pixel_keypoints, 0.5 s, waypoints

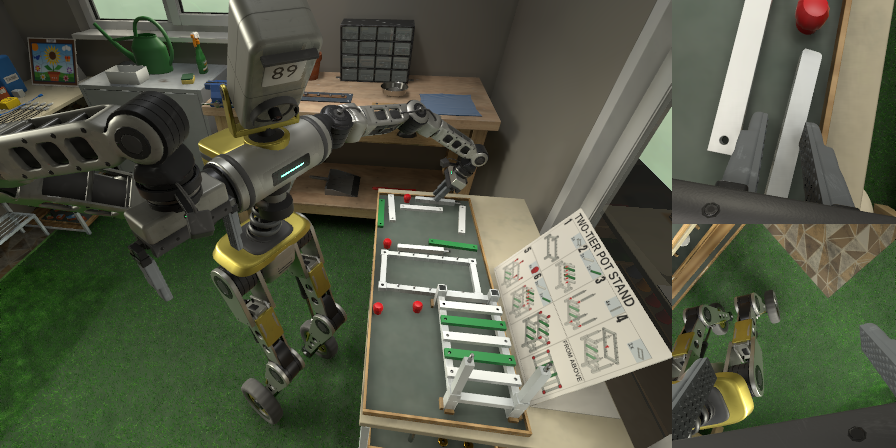R -192 58 501, 1 76 66, -62 52 -59, 110. L 386 -109 1332, -49 61 62, 13 -65 75, 26. Base. Camera 844, -1 -76 -66

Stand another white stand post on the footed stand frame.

L620430515598457516598468516 B500500500
